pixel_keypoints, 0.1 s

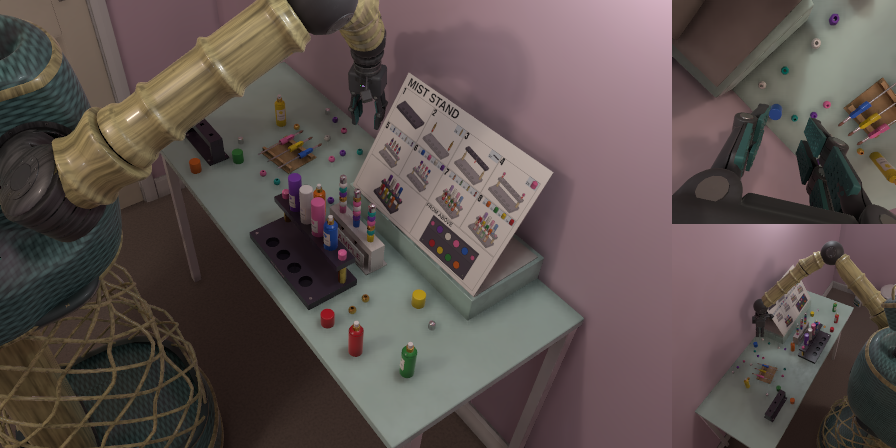R 80 -270 1603, 5 61 79, -93 -25 25, 44. Base. Camera 1901, 0 -70 -71

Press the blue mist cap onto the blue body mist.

R534301531547360526523348531 B500500500
